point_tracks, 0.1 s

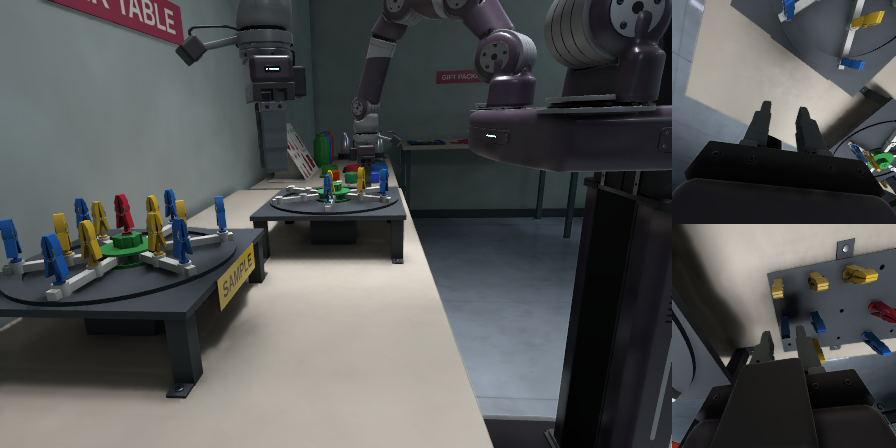R 90 -110 1180, 3 97 26, 7 -26 96, 34. L -82 -83 523, 4 96 27, -29 -25 92, 36. Base. Camera 291, -3 -96 -27
0: (364.9, 144.3, 1.149)
1: (365.3, 187.2, 1.154)
2: (365.3, 184.1, 1.205)
10: (264.9, 61.4, 0.491)
11: (269.6, 157.5, 0.550)
12: (276.1, 161.7, 0.497)
base: (0.000, 0.000, 0.000)

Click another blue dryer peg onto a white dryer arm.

0: (365.0, 152.4, 1.155)
1: (365.3, 195.1, 1.161)
2: (365.6, 191.5, 1.213)
10: (264.8, 61.5, 0.491)
11: (269.6, 157.6, 0.549)
12: (276.1, 161.9, 0.497)
